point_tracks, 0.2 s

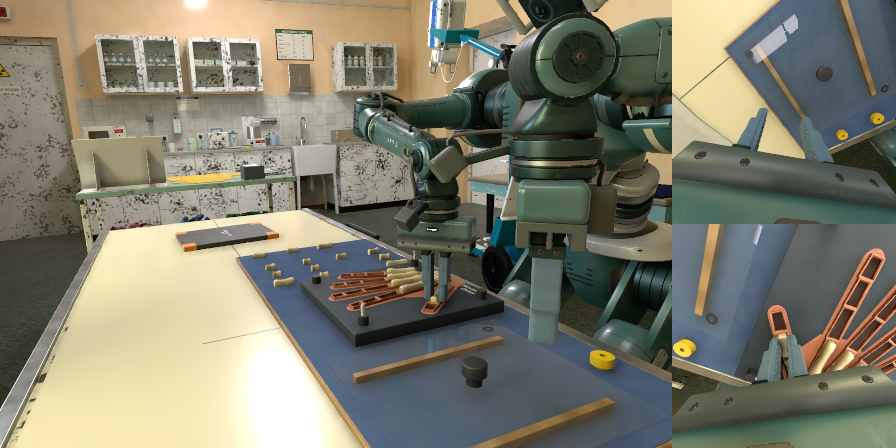R 158 107 701, 4 98 21, -88 -6 46, 11. L 181 79 387, 4 98 21, 41 -21 89, 46. Base. Camera 1034, -4 -98 -21
0: (435.6, 216.5, 0.676)
1: (444.8, 292.2, 0.694)
2: (425.6, 289.6, 0.708)
10: (550.8, 176.2, 0.362)
11: (542.2, 299.9, 0.416)
12: (542.3, 329.5, 0.358)
base: (0.000, 0.000, 0.000)

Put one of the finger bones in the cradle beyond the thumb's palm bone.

0: (435.6, 216.4, 0.676)
1: (449.7, 292.8, 0.690)
2: (421.1, 288.9, 0.712)
